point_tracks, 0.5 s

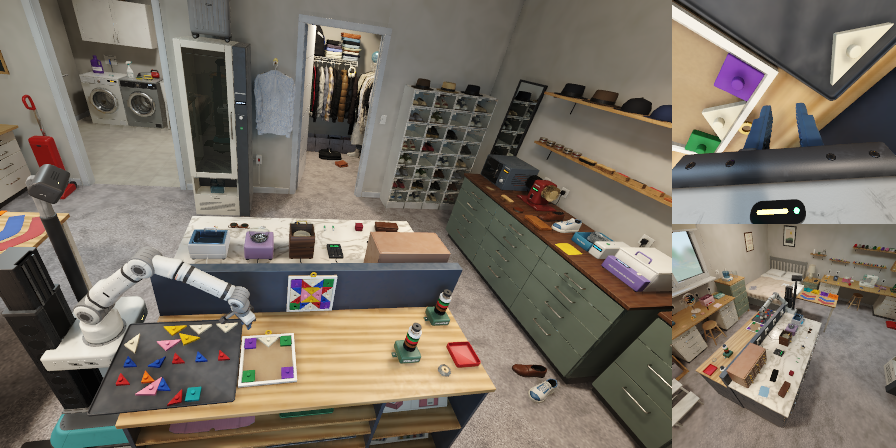R -408 457 1400, -7 72 70, -76 -49 43, 27. Base. Camera 1255, 13 -84 -53
0: (241.6, 309.7, 1.317)
1: (248.7, 326.7, 1.390)
2: (242.2, 320.1, 1.411)
base: (0.000, 0.000, 0.000)

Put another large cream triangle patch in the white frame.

0: (220.1, 311.4, 1.328)
1: (231.1, 321.2, 1.425)
2: (221.7, 318.4, 1.429)
